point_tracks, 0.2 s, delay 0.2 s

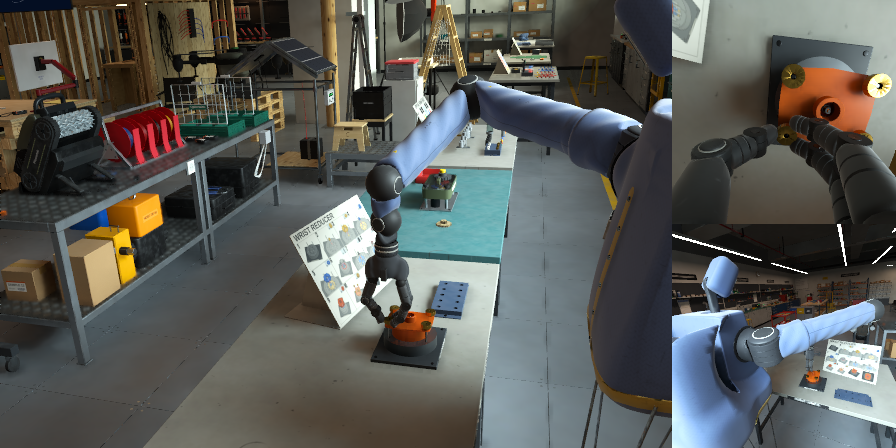R 134 239 1604, 5 94 34, 97 4 -25, 14, tips 0 -19 177, 15 16 178, -15 18 179. Base. Camera 871, -5 -94 -33
0: (385.9, 273.0, 1.564)
1: (380.3, 314.7, 1.608)
2: (393.2, 315.7, 1.600)
3: (0.000, -0.019, 0.177)
4: (0.015, 0.016, 0.178)
5: (-0.015, 0.018, 0.179)
base: (0.000, 0.000, 0.000)

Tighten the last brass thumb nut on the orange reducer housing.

0: (385.9, 272.5, 1.564)
1: (384.6, 313.3, 1.612)
2: (389.2, 316.2, 1.596)
3: (0.000, -0.009, 0.173)
4: (0.015, 0.010, 0.176)
5: (-0.015, 0.009, 0.175)
